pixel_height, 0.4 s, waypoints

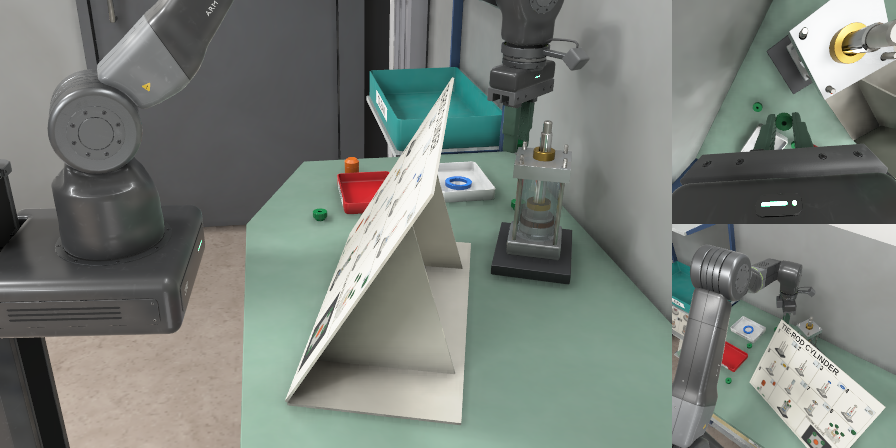R 275 383 1075, 0 100 -1, -71 -1 -71, 22. Base. Camera 531, -1 44 90, 100 2 0

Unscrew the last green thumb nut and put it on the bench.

R529194051501502500478 B500500500
